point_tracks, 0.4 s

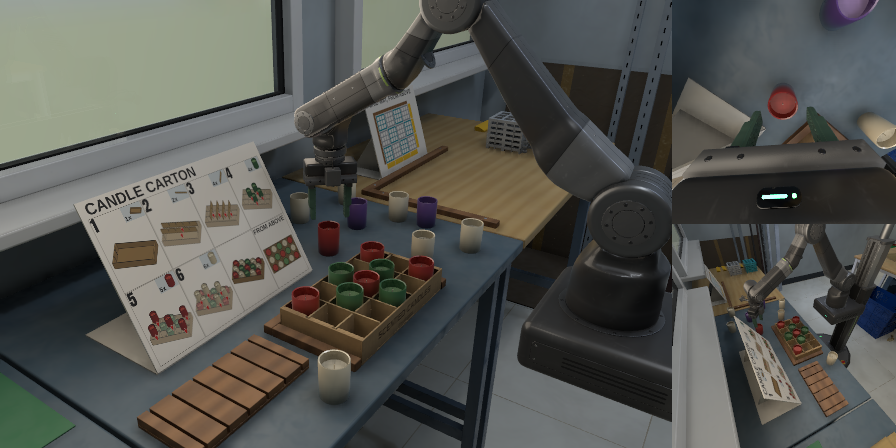R -14 -27 1318, -1 91 41, 98 -7 17, 64. Base. Camera 625, 1 -91 -41
0: (329.0, 159.4, 1.268)
1: (310.0, 212.3, 1.311)
2: (347.3, 209.8, 1.325)
base: (0.000, 0.000, 0.000)

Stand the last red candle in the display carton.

0: (328.4, 159.2, 1.271)
1: (309.4, 211.9, 1.314)
2: (346.6, 209.5, 1.328)
